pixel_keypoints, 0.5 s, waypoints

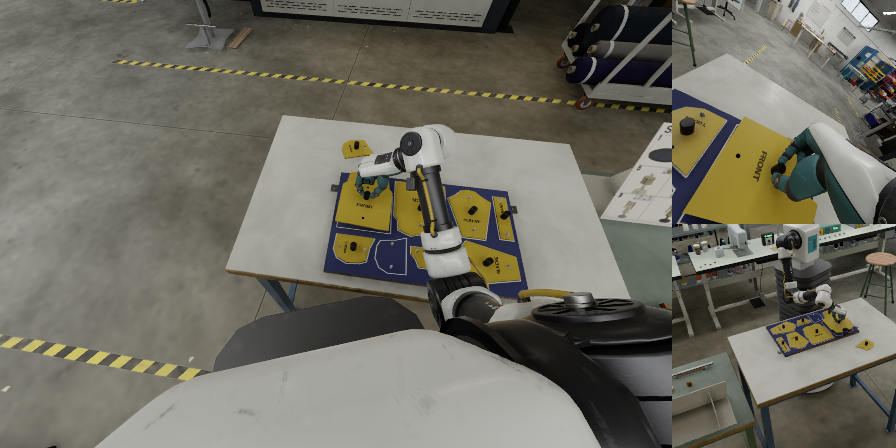R 85 -84 712, -8 52 85, -95 -31 10, 5, tips 16 32 125, 16 59 125, 7 45 63, -10 43 56, -22 42 51. Base. Camera 1489, 0 -49 -87

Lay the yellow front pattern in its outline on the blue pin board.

R537403505533454503528451502t501510497i501492497m500499500r499500500l500499500 B500500500
